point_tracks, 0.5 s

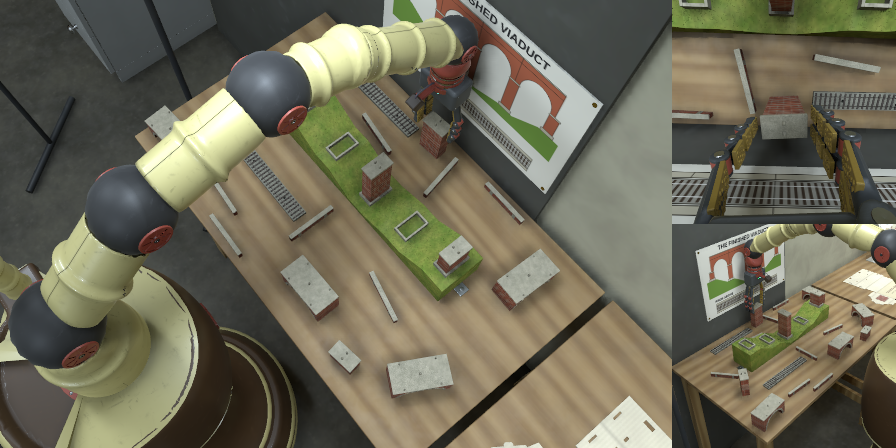R 213 -212 1362, 5 36 93, -68 -67 30, 70. Base. Camera 1298, -3 -38 -93
0: (442.7, 90.3, 1.250)
1: (452.3, 135.5, 1.348)
2: (421.2, 108.5, 1.375)
base: (0.000, 0.000, 0.000)

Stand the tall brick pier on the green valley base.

0: (443.0, 90.1, 1.250)
1: (448.7, 132.0, 1.351)
2: (425.2, 111.6, 1.372)
